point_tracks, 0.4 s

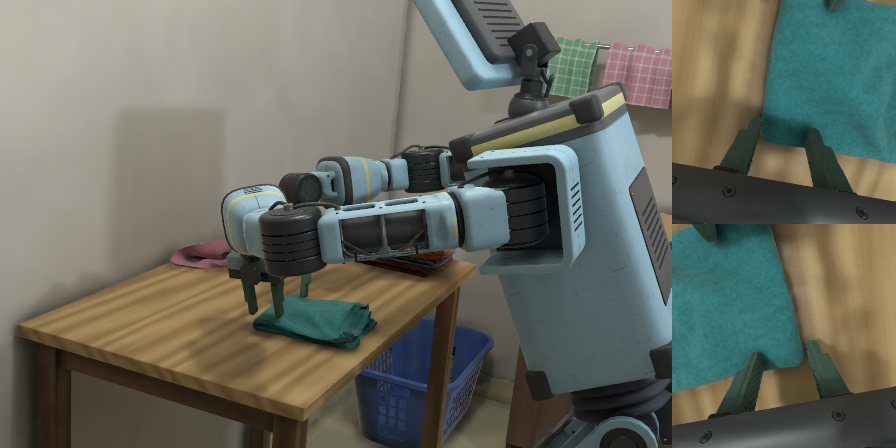R -91 136 1857, -8 100 1, -91 -8 40, 46. L -134 164 1735, 10 91 41, 92 7 -40, 46. Base. Camera 1461, 8 -96 -26
0: (295.7, 231.1, 1.855)
1: (305.1, 291.0, 1.844)
2: (276.6, 287.5, 1.870)
10: (256.3, 252.4, 1.686)
11: (280.3, 310.0, 1.722)
12: (250.1, 306.2, 1.748)
base: (0.000, 0.000, 0.000)

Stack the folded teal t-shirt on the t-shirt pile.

0: (294.9, 235.2, 1.856)
1: (304.3, 295.1, 1.844)
2: (275.8, 291.5, 1.870)
10: (254.5, 256.6, 1.688)
11: (278.4, 314.0, 1.725)
12: (248.2, 310.1, 1.750)
